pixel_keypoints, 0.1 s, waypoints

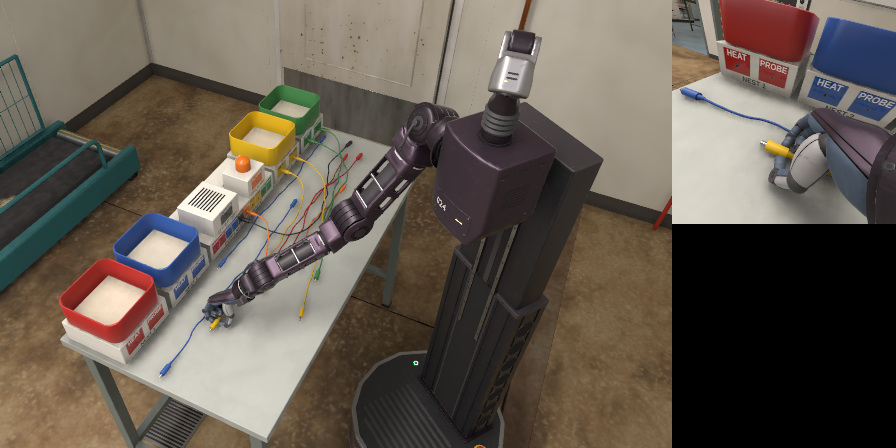R -315 263 1519, -23 92 31, -90 -32 28, 6, tips 15 25 91, 15 50 92, 5 37 62, -8 34 56, -18 33 50. Base. Camera 1262, 4 -71 -70

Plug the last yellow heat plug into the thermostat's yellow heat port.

R388588501383650502377647500t500502498i501496498m500500500r500500500l501500499 B500500500
